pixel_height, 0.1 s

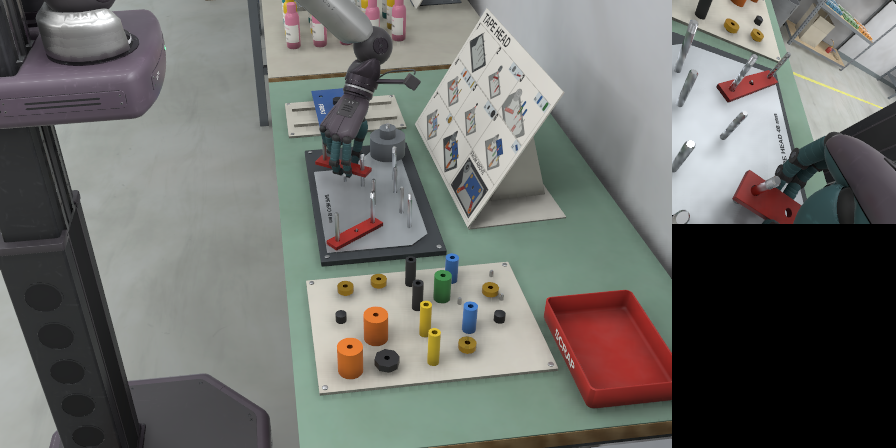R -1 795 1336, -4 100 3, -50 0 -86, 23, tips 16 27 125, 25 64 126, 7 66 125, -10 43 56, -22 42 51. Base. Camera 845, -2 57 82, 100 3 0

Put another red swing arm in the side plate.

R348168042500500500484t503520494i498487496m499493497r500499500l500500500 B500500500
